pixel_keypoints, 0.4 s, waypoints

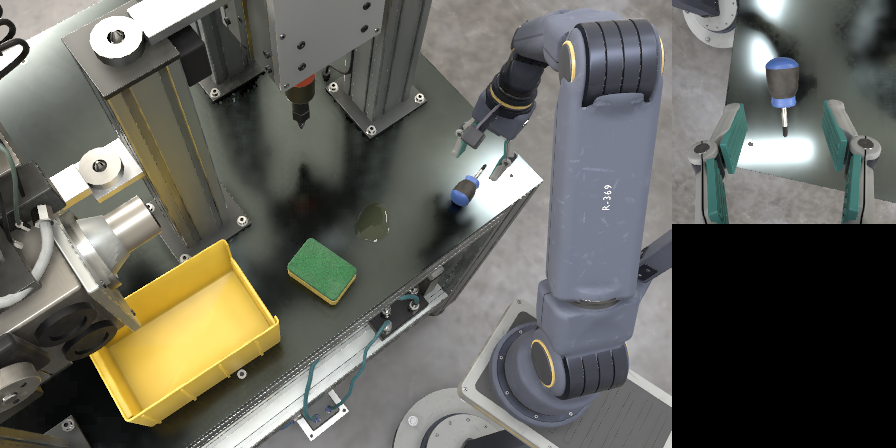R 225 -101 1029, -15 57 81, -79 -56 25, 57. Camera 1008, 3 -37 -93

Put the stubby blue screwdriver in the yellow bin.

R665327507660427506618388506
